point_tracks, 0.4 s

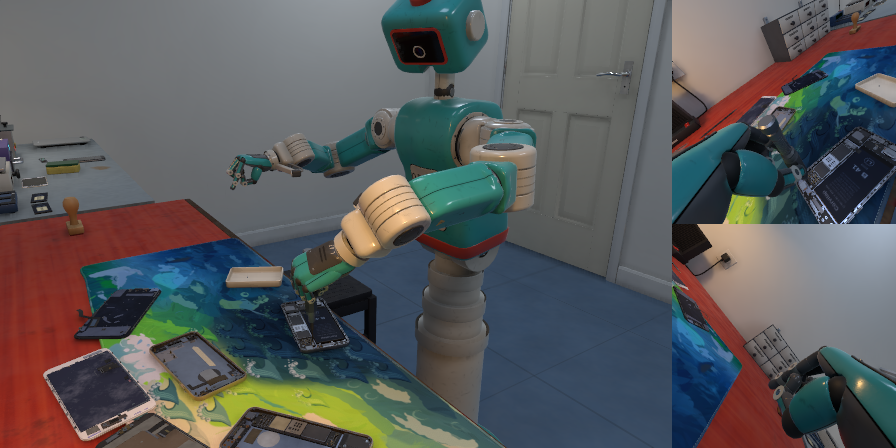R -204 -75 1011, -55 83 -12, -62 -50 -60, 0, tips 14 29 53, 12 32 82, 4 29 49, -6 27 43, -15 25 40. L -31 83 625, -8 68 73, 98 -7 18, 4, tips 10 -22 82, 11 -42 83, 4 -29 42, -6 -27 38, -14 -27 34. Camera 1108, -1 -95 -31
0: (266.9, 136.9, 1.026)
1: (236.6, 188.0, 1.017)
2: (229.2, 182.5, 1.005)
3: (0.014, 0.029, 0.053)
4: (0.012, 0.032, 0.082)
5: (0.004, 0.029, 0.049)
6: (-0.006, 0.027, 0.043)
7: (-0.015, 0.025, 0.040)
10: (315.8, 224.3, 0.538)
11: (319.7, 289.4, 0.627)
12: (300.8, 291.2, 0.623)
13: (0.010, -0.022, 0.082)
14: (0.011, -0.042, 0.083)
15: (0.004, -0.029, 0.042)
16: (-0.006, -0.027, 0.038)
17: (-0.014, -0.027, 0.034)

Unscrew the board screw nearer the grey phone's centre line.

0: (267.0, 136.9, 1.026)
1: (236.7, 187.9, 1.017)
2: (229.3, 182.5, 1.005)
4: (0.012, 0.031, 0.082)
7: (-0.014, 0.026, 0.040)
10: (315.5, 226.9, 0.539)
11: (318.0, 291.7, 0.628)
12: (301.9, 293.3, 0.624)
13: (0.012, -0.033, 0.079)
14: (0.012, -0.031, 0.080)
15: (0.004, -0.029, 0.043)
17: (-0.013, -0.027, 0.034)
